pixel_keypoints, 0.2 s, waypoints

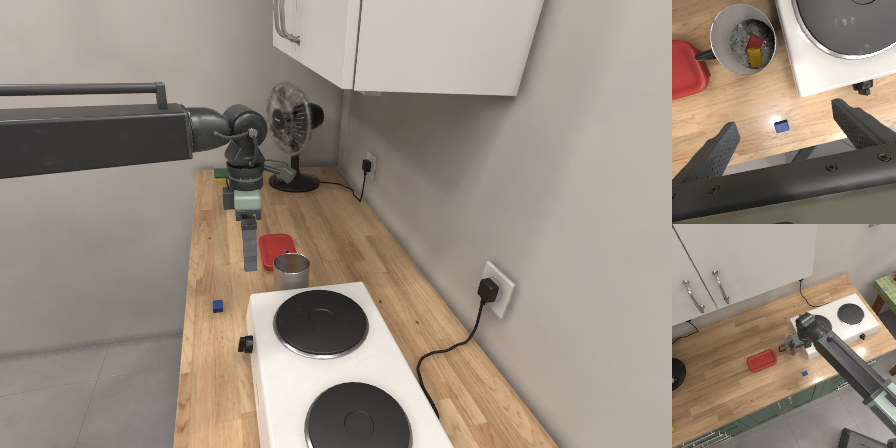R -182 52 799, -7 88 47, 24 47 -85, 110. Camera 610, 8 -88 -48

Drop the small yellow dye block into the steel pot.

done
